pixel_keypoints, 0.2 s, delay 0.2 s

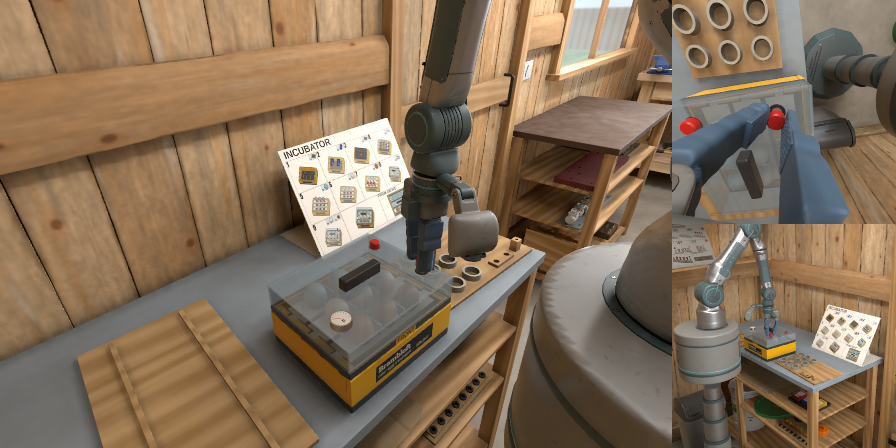R 159 72 706, 2 89 46, 27 44 -86, 20. Base. Camera 1420, -5 -87 -49

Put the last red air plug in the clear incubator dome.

R593469503583553497590566509 B500500500
